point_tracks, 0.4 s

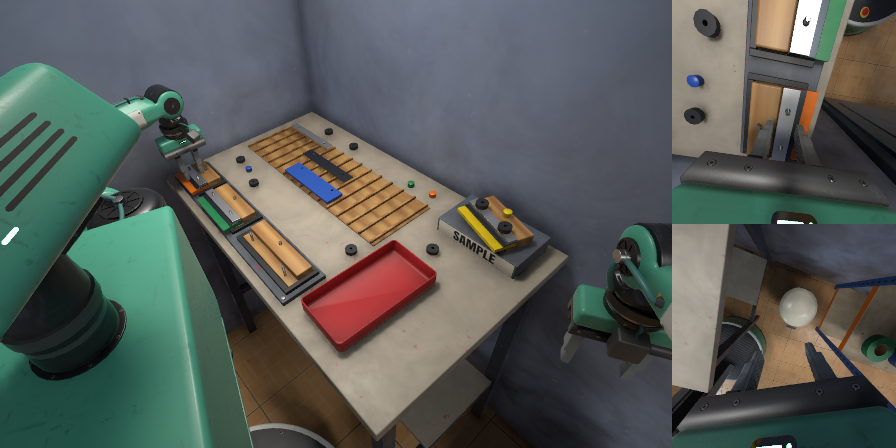R 356 186 534, 9 73 68, 92 20 -34, 61. L -398 -145 1090, 9 72 68, -78 48 -40, 31. Base. Camera 652, -9 -72 -68
0: (632.8, 308.2, 0.453)
1: (562.5, 350.1, 0.548)
2: (630.0, 368.9, 0.521)
10: (176.4, 133.0, 1.008)
11: (183.7, 174.8, 1.080)
12: (200.7, 167.1, 1.100)
base: (0.000, 0.000, 0.000)

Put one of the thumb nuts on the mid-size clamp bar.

10: (175.8, 124.0, 0.995)
11: (183.4, 167.1, 1.066)
12: (200.3, 159.2, 1.088)
